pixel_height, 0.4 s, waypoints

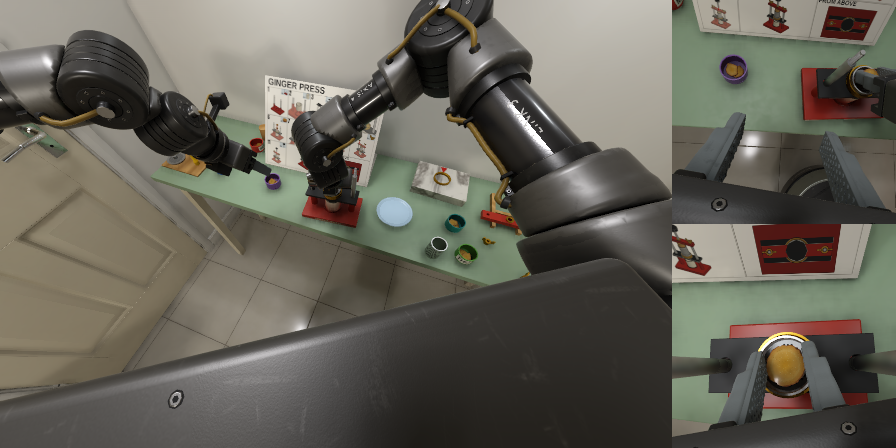R -10 520 461, 4 85 53, 100 0 -8, 31. L -200 391 406, 25 85 47, 89 0 -47, 66. Base. Camera 649, 0 85 52, 100 0 0

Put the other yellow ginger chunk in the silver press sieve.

R332183128500500500515 L253165258 B500500500
